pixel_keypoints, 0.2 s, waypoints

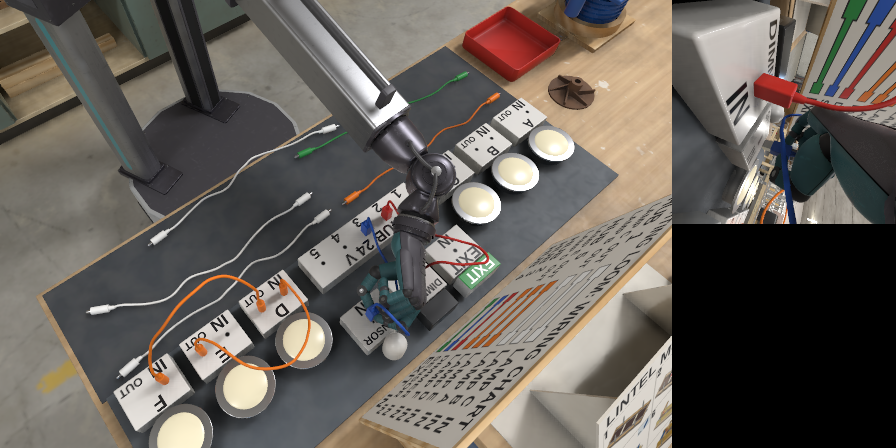R 47 139 718, -79 60 14, 50 76 -42, 0, tips 18 34 104, 19 60 104, 7 32 70, -7 29 66, -17 30 61. Base. Camera 769, 1 -49 -87

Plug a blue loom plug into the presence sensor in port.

R595563501528624504537643501t500507496i501491495m500499501r499500497l502501502
